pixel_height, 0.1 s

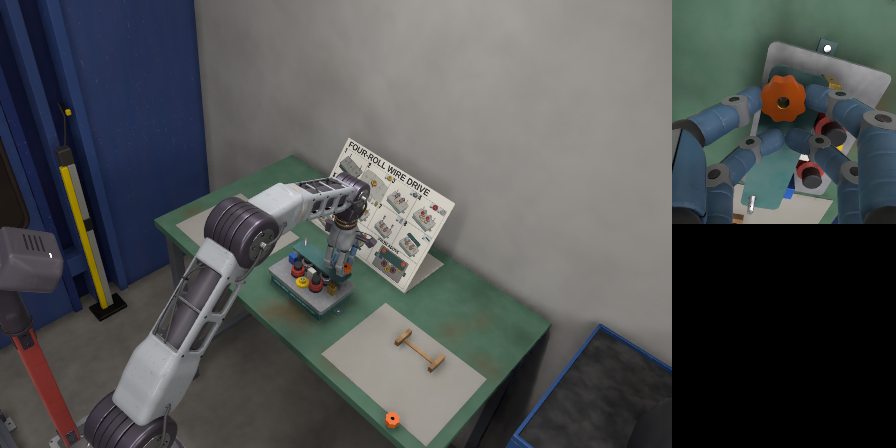R 101 1037 1041, 0 100 0, -46 0 -89, 27, tips 18 -21 147, 18 22 147, -18 8 143, -18 -7 143. Base. Camera 1156, 6 65 76, 100 -9 0

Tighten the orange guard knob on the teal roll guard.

R339263119500497500486t500505498i500493498m500504501r500496501 B500500500
